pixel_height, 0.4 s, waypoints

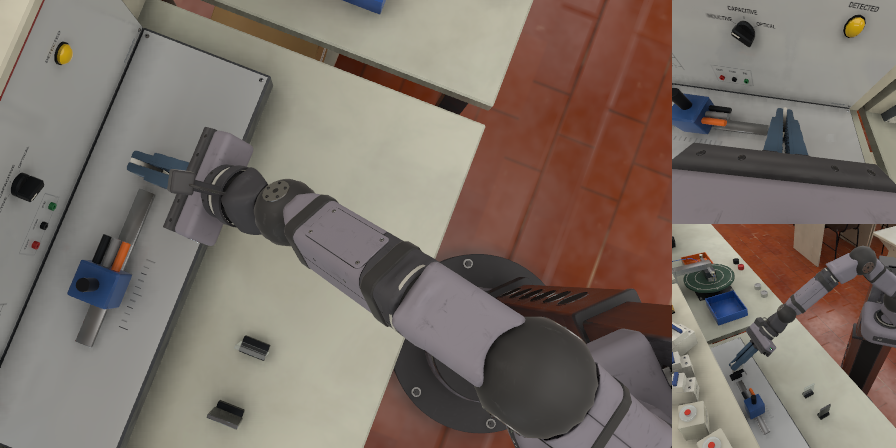R -253 854 145, -75 60 29, 37 1 93, 5. Camera 970, 0 100 8, 100 0 0

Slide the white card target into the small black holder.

R139161115500500500495
